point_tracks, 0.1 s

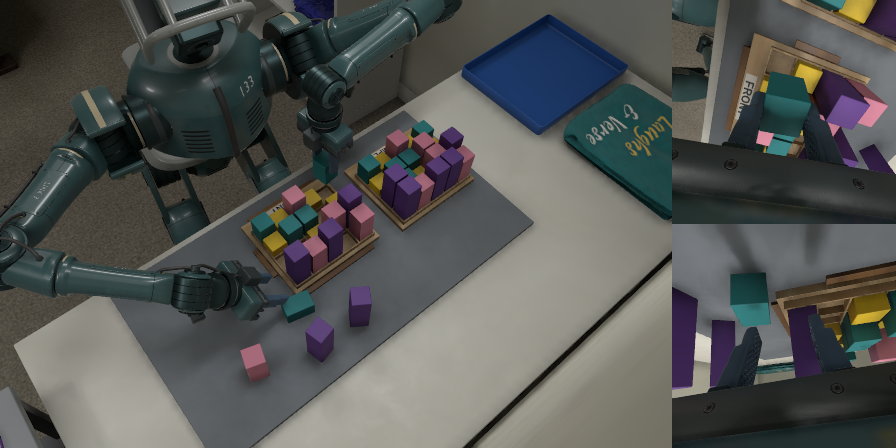R -123 127 1086, 55 8 83, -61 -65 46, 48. L -22 -131 1155, 0 53 85, 71 59 -37, 37. Base. Camera 1075, 1 -53 -85
0: (228.9, 289.4, 0.986)
1: (282.0, 300.3, 1.071)
2: (262.6, 276.0, 1.102)
10: (323.6, 120.2, 1.054)
11: (334.2, 167.5, 1.145)
12: (314.8, 152.4, 1.166)
base: (0.000, 0.000, 0.000)

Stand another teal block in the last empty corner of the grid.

0: (232.8, 295.5, 0.988)
1: (286.9, 309.5, 1.066)
2: (271.3, 281.8, 1.099)
10: (323.0, 127.2, 1.079)
11: (326.8, 168.3, 1.176)
12: (320.8, 162.5, 1.185)
